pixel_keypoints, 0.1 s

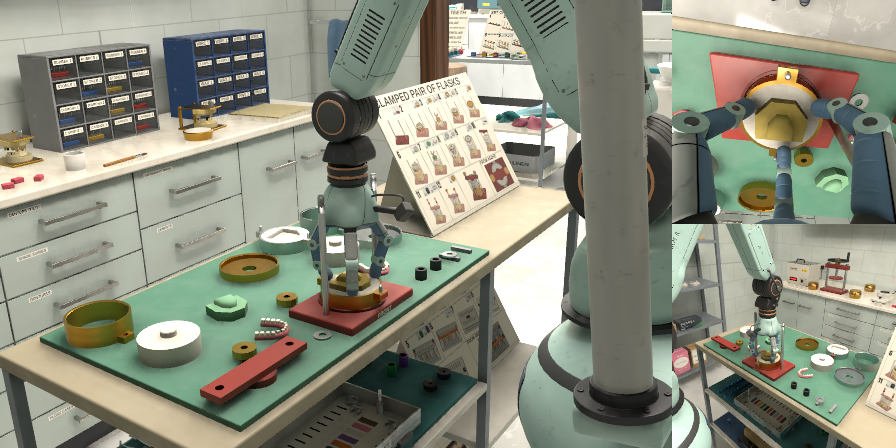R 23 80 1114, 4 94 33, -86 20 -48, 66, tips 0 -42 146, 34 20 146, -36 21 146. Base. Camera 499, -4 -95 -32

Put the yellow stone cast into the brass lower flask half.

R512456497538558498488579496t500501500i500500500m500500501 B500500500
